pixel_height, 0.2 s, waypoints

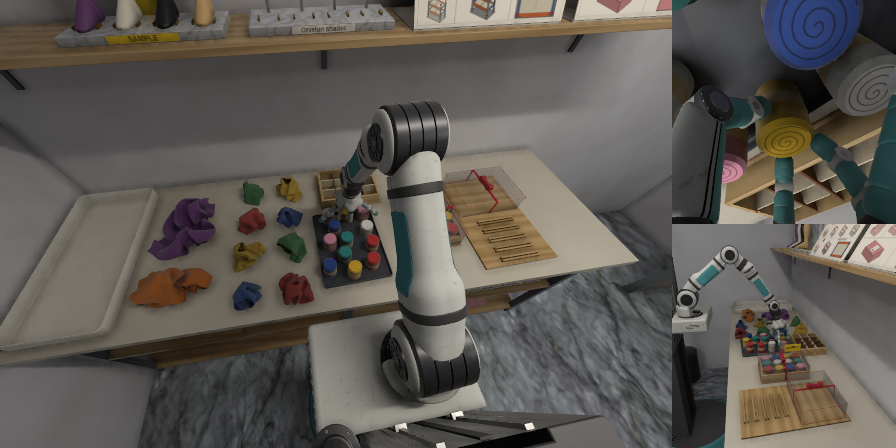R 45 786 642, -4 97 24, -15 -24 96, 48, tips 0 -31 147, 112 -36 129, 19 26 147, -19 27 147, -113 -37 129. Base. Camera 854, 0 81 59, 100 0 0

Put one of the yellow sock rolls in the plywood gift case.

R346209069500500500484t500508496i495502505m495493496r504494497l504501503 B500500500
